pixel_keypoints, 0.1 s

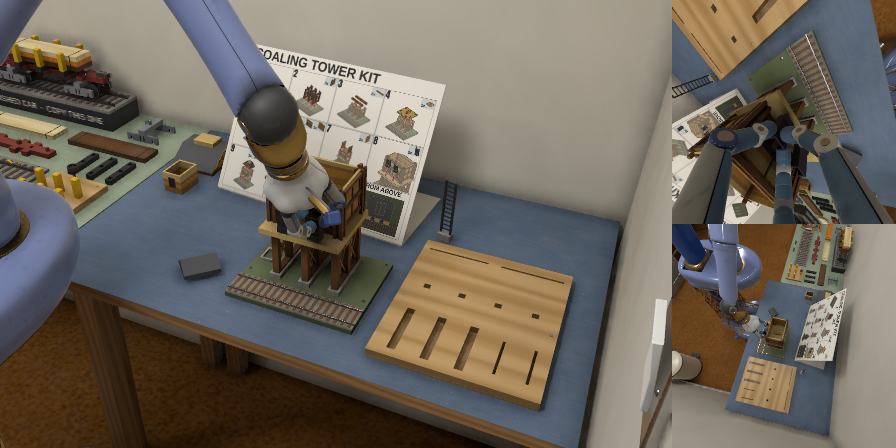R -38 -2 1050, 18 52 84, -98 21 8, 12, tips 0 -18 146, 4 2 145, -18 10 146. Base. Camera 733, 1 -83 -56

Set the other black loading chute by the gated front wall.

R456429501486493501462501501t500499500i501501500m499500500 B500500500
